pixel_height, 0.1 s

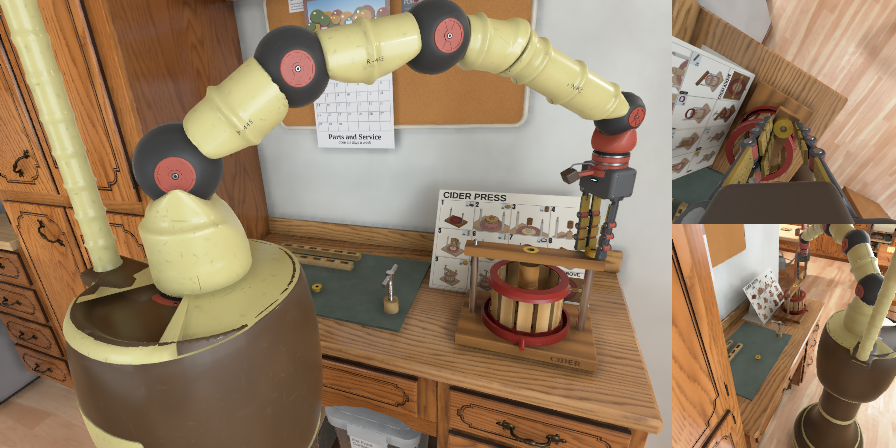R 519 441 801, -1 100 0, 14 1 -99, 35. Base. Camera 699, -4 39 92, 100 9 0

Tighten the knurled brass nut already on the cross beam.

R593244257500500500485 B500500500
